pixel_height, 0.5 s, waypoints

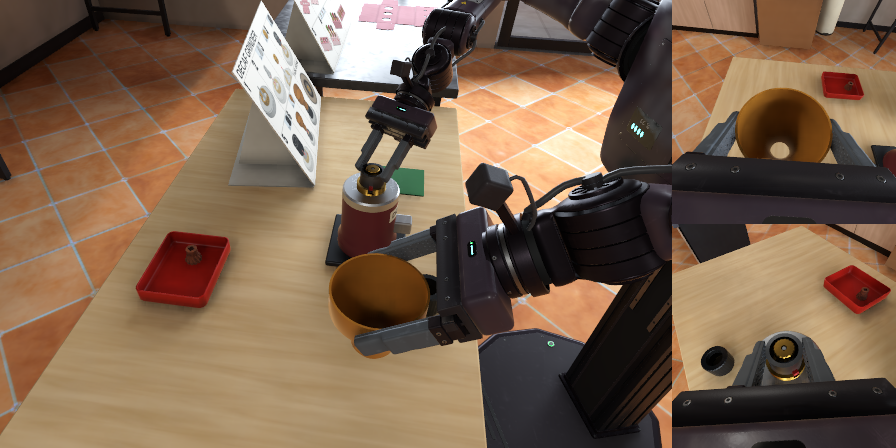R 75 464 663, -49 58 -65, -80 0 60, 41. L 46 358 295, -82 56 12, 15 0 99, 94. Base. Camera 641, 1 67 75, 100 -2 0

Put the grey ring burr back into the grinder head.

R373171170500500500535 L375296284500500500494
